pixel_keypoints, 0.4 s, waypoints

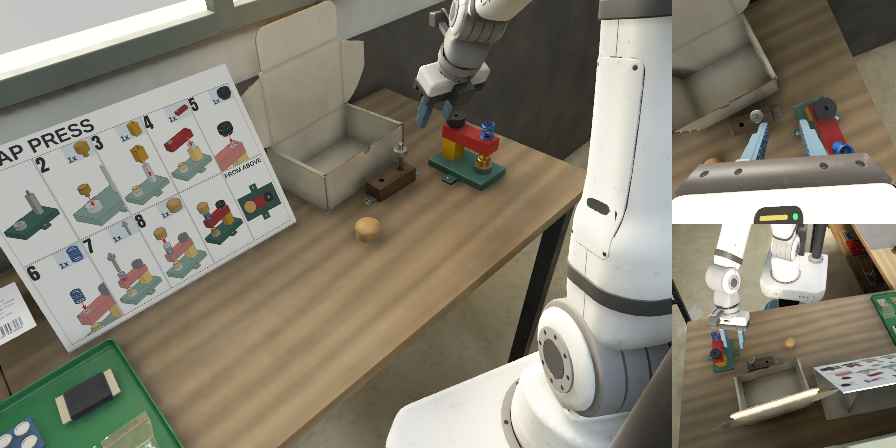R 180 -196 900, -11 45 89, 91 -32 27, 44. Camera 593, -7 -76 -65

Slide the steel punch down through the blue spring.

R581288521549363517579349519
